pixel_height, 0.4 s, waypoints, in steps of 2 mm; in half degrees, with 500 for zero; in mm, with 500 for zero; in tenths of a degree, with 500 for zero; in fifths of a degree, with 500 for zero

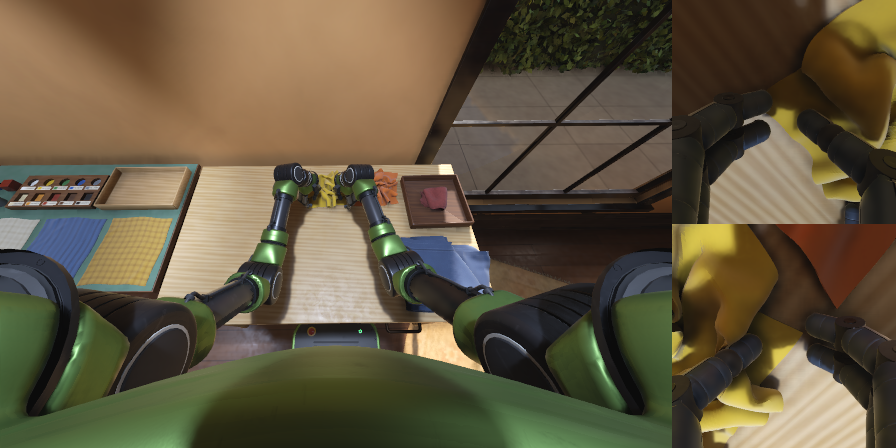R 35 807 539, 2 100 -2, 67 -3 -74, 29, tips 0 -24 145, 12 23 147, -12 23 147. L -104 789 530, 0 100 0, 67 0 74, 17, tips 0 18 145, 12 -16 147, -12 -16 147. Base. Head 0 62. Camera 1625, 0 88 47, 100 0 0

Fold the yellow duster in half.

R343200408501501501502t500498501i500499500m500500500 L310200417500500500510t500506500i500494500m500494500 B500500500
